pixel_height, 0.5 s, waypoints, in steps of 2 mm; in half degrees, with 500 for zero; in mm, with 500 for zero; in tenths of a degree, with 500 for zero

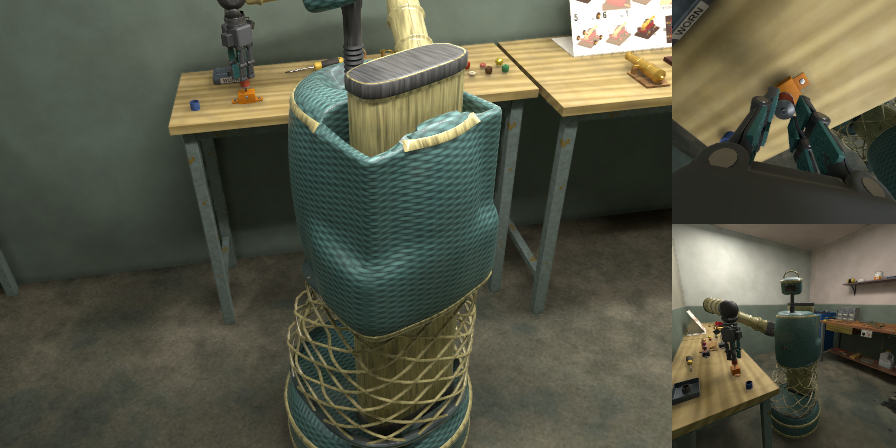R -325 686 1808, 0 100 0, 73 0 -69, 24. Base. Camera 1631, -3 57 82, 100 6 0

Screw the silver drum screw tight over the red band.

R243072472500622500491 B500500500
